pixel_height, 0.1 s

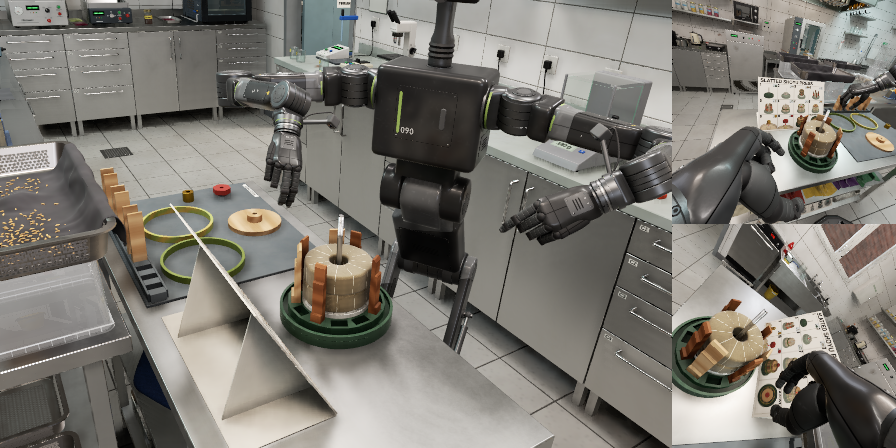R -90 505 1131, -18 98 -9, 15 -6 -99, 22, tips 15 28 125, 24 65 126, 6 66 125, -10 41 63, -21 39 57. L 365 448 931, -40 70 59, 83 0 56, 43, tips 15 -7 124, 15 -86 125, 6 -44 74, -10 -40 66, -22 -39 59. Base. Camera 741, 2 45 89, 100 -5 0

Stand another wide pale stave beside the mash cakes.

R254193235500491504499t500500500i500500500m500500500r500500502l500500502 L520222293500500500499t500500500i500500500m500500500r500500500l500500500 B500500500
